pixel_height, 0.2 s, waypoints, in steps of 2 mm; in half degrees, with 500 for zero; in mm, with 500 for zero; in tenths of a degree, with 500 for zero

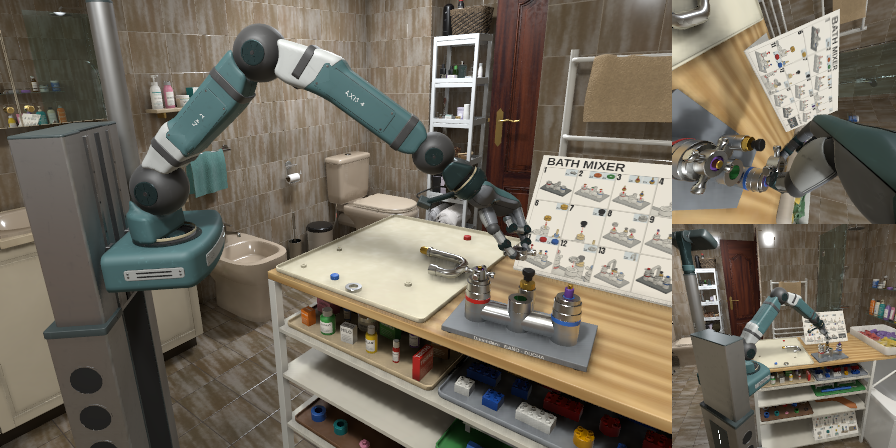R 324 315 772, 30 80 -52, 87 0 50, 11, tips 15 29 125, 16 65 125, 6 45 63. Base. Camera 1359, -1 31 95, 100 4 0

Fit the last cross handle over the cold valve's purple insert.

R547256521500505499489t501509498i501492498m500500500 B500500500
